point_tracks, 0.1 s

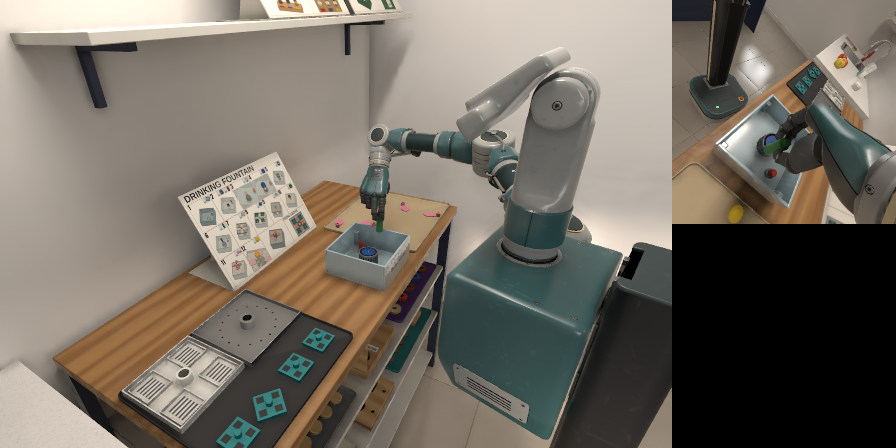R 129 -27 1136, 4 87 48, -29 47 -83, 14, tips 15 33 124, 24 61 125, 6 61 125, -10 42 58, -22 41 52. Base. Camera 1565, -3 -88 -48
0: (379.5, 175.6, 1.078)
1: (380.0, 211.1, 1.150)
2: (377.8, 216.3, 1.122)
3: (0.015, 0.033, 0.124)
4: (0.024, 0.061, 0.125)
5: (0.006, 0.061, 0.125)
6: (-0.010, 0.042, 0.058)
7: (-0.022, 0.041, 0.052)
base: (0.000, 0.000, 0.000)

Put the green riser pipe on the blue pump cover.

0: (372.7, 180.9, 1.066)
1: (373.0, 217.7, 1.132)
2: (372.6, 221.0, 1.115)
3: (0.016, 0.038, 0.123)
4: (0.023, 0.059, 0.125)
5: (0.006, 0.058, 0.124)
6: (-0.011, 0.042, 0.058)
7: (-0.021, 0.041, 0.052)
